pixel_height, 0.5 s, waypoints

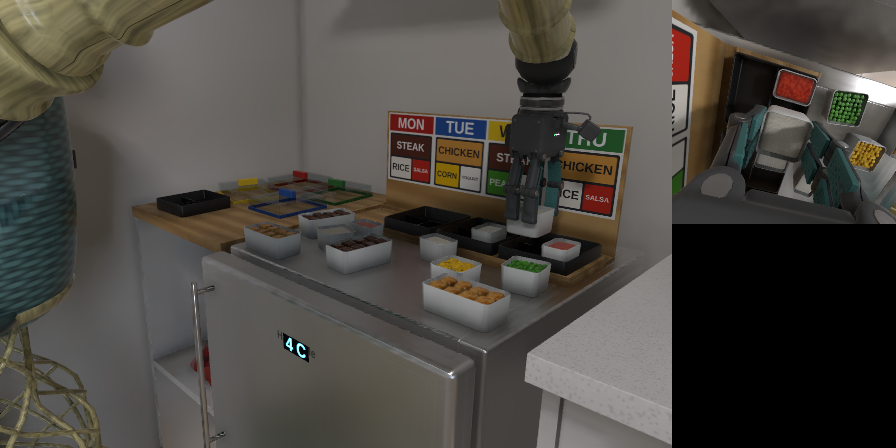R 312 214 843, 0 100 0, -74 0 -68, 56. Base. Camera 315, 0 27 96, 100 1 0

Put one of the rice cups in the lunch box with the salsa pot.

R530227066500499500498 B500500500
